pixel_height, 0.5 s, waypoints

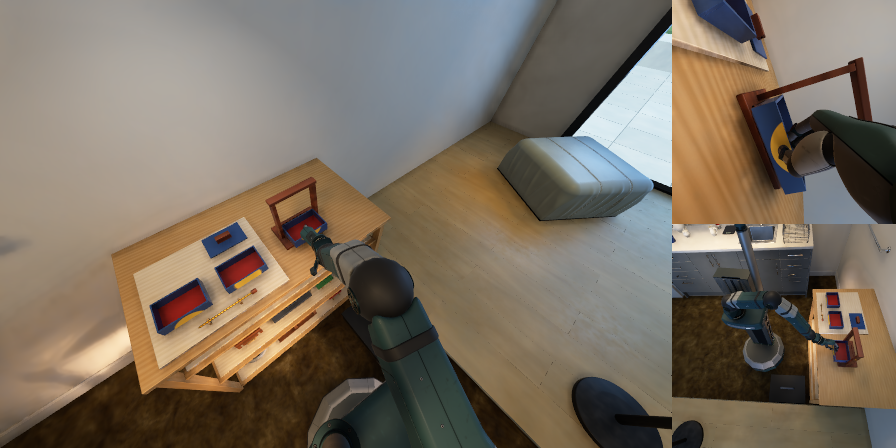R -89 756 520, 13 84 53, -74 -28 62, 0, tips 19 60 114, 21 73 127, 4 71 127. Base. Head 58 52. Camera 815, 0 79 61, 100 0 0

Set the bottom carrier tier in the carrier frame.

R307229057499499500500t501512491i500491499m500493498 B500500500 E499500
